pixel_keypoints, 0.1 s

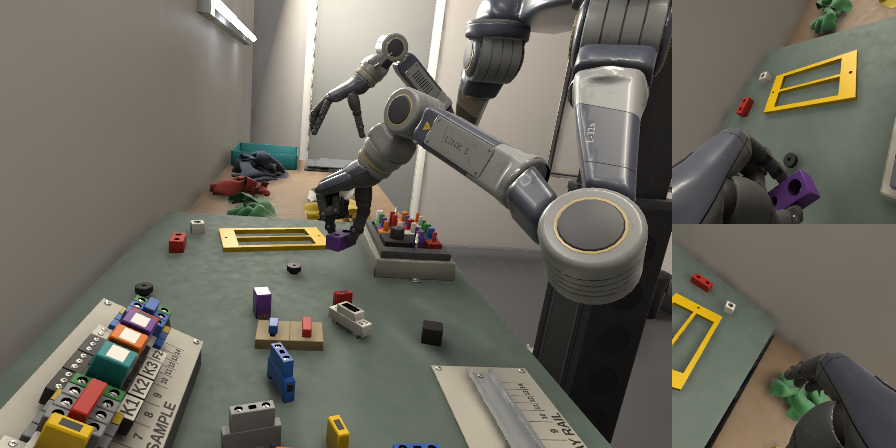R 6 -229 1173, -8 96 27, -99 -6 -8, 96, tips 15 -12 123, 21 106 124, 4 106 125, -13 107 122, -28 104 102. L 11 18 798, -8 96 27, 81 22 -54, 11, tips 15 -30 124, 15 -66 125, 7 -45 63, -10 -43 56, -22 -41 51. Base. Camera 1179, 8 -96 -28

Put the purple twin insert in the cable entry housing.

R505286500524364500478358500 L518406509516513511507509507t502480493i503522493m500501501r500500500l501501500 B500500500
